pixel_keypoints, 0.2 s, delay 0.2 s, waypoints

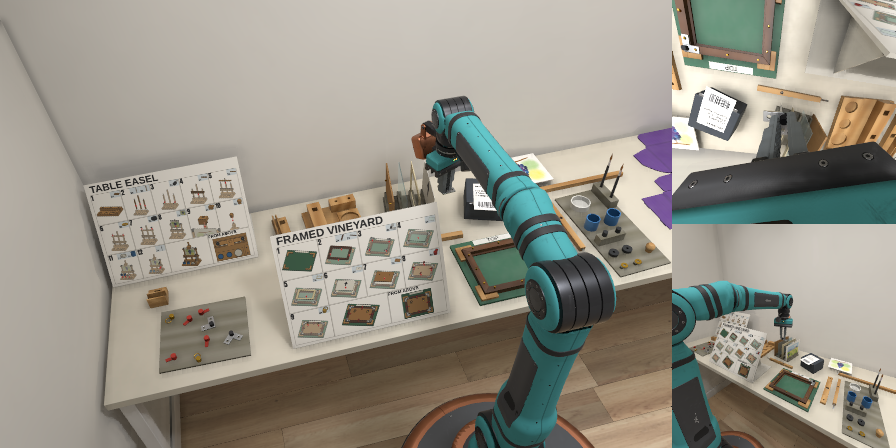R 289 -99 1496, 5 71 71, -82 43 -37, 11. Base. Camera 2008, -6 -71 -70

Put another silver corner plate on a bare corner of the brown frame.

R643458484640506483635511486 B500500500
